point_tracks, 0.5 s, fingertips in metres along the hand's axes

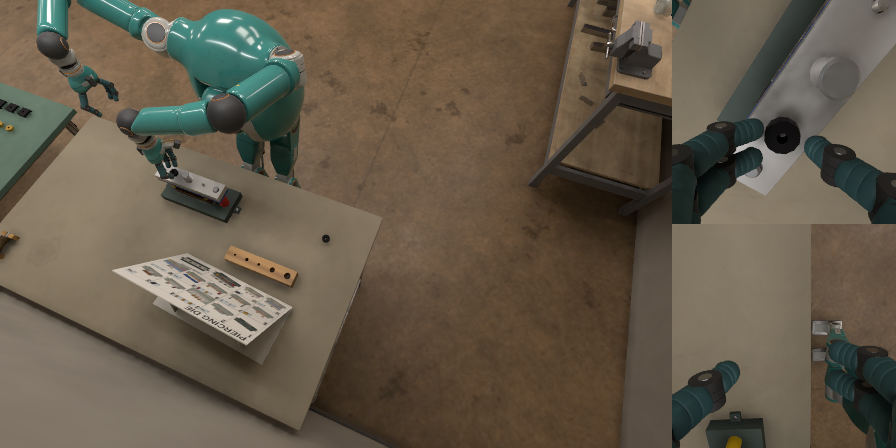R -802 -414 1202, 2 40 92, 37 -85 36, 62, tips 0 -40 145, 12 39 147, -12 39 147. L -552 -181 1155, 2 41 91, 18 90 -41, 29, tips 0 23 145, 12 -22 146, -12 -23 147. Base. Camera 1983, -2 -40 -92
0: (79.9, 76.5, 1.092)
1: (96.7, 112.4, 1.187)
2: (111.3, 95.2, 1.217)
3 thumb: (0.000, -0.040, 0.145)
4 index: (0.012, 0.039, 0.147)
5 middle: (-0.012, 0.039, 0.147)
10: (151.8, 146.9, 1.046)
11: (169.7, 174.9, 1.146)
12: (169.9, 162.8, 1.165)
13 thumb: (0.000, 0.023, 0.145)
14 index: (0.012, -0.022, 0.146)
15 middle: (-0.012, -0.023, 0.147)
base: (0.000, 0.000, 0.000)

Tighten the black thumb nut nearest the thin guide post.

0: (79.9, 76.4, 1.092)
1: (96.6, 112.4, 1.186)
2: (111.3, 95.1, 1.217)
10: (153.8, 148.9, 1.056)
11: (176.9, 173.6, 1.160)
12: (166.2, 167.3, 1.171)
15 middle: (-0.012, -0.022, 0.146)
